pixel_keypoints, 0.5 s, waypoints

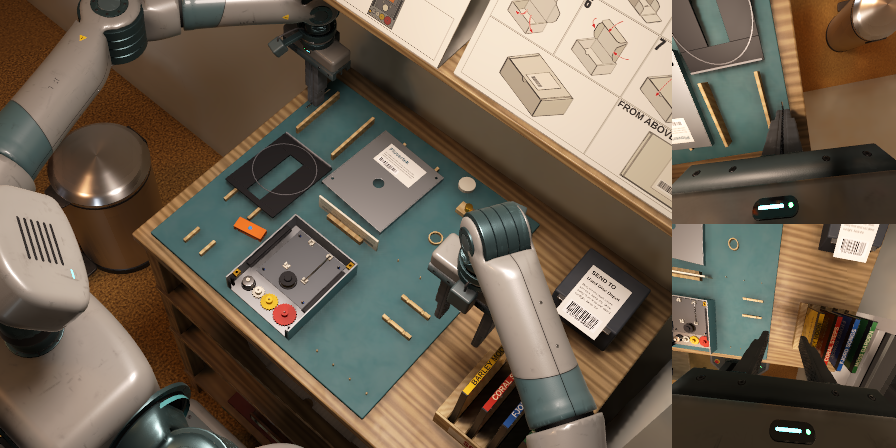R 183 145 1252, -3 51 86, 75 58 -31, 56. L -39 -248 1666, -3 51 86, -71 -61 34, 2. Base. Camera 1331, 3 -51 -86

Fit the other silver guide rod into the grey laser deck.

R636592500 L480263457476323460482330461 B500500500
